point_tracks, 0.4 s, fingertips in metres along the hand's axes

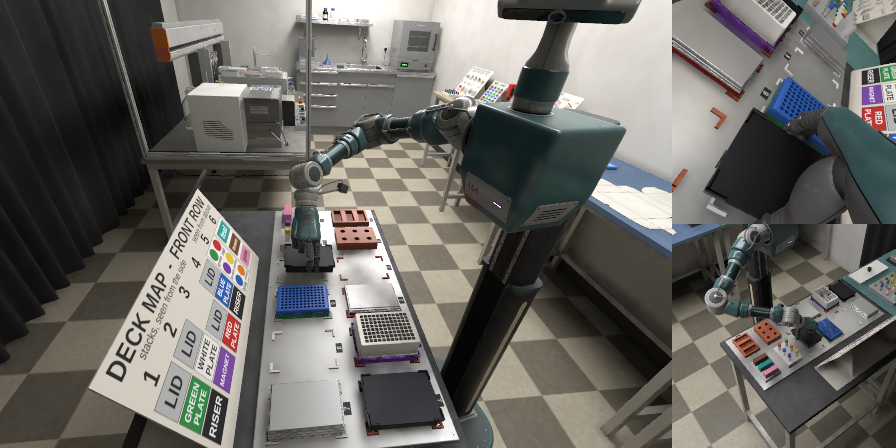R -67 90 882, -6 83 55, 10 56 -83, 87, tips 14 -4 124, 24 99 125, 7 97 125, -10 41 57, -22 41 51. Base. Camera 613, 5 -83 -55
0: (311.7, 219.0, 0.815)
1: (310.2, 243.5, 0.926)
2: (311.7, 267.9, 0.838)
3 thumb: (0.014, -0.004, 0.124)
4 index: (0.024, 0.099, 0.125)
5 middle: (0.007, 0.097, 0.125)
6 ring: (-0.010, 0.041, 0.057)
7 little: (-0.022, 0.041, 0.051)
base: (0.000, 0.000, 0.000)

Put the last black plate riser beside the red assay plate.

0: (349.0, 217.3, 0.826)
1: (343.5, 243.2, 0.930)
2: (347.8, 263.8, 0.854)
3 thumb: (0.016, 0.032, 0.124)
4 index: (0.023, 0.079, 0.127)
5 middle: (0.006, 0.081, 0.124)
6 ring: (-0.010, 0.043, 0.056)
7 little: (-0.021, 0.041, 0.051)
